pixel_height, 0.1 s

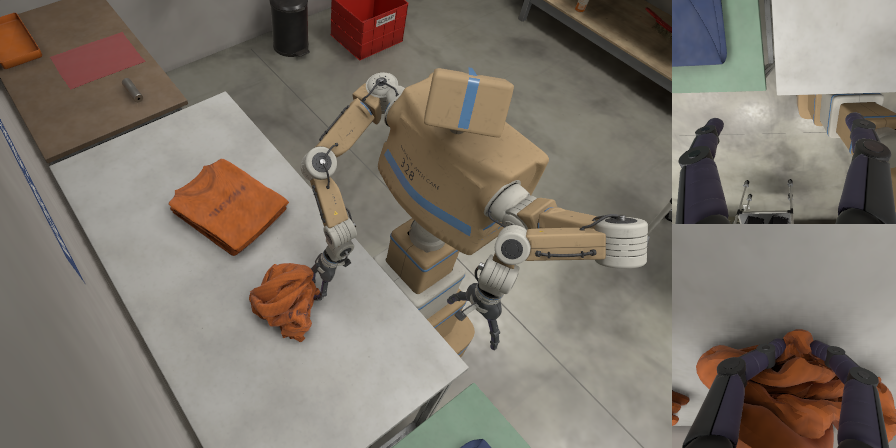R -32 1541 840, -35 93 -12, 35 1 -94, 25, tips 0 -6 147, 0 35 147. L 368 1198 562, 0 100 0, -60 0 80, 126, tips 0 75 146, 0 -74 147. Base. Camera 1558, 2 82 58, 100 -3 0

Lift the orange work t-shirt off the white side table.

R312287015500500500488t500508496i500488497 L471321360500500500500
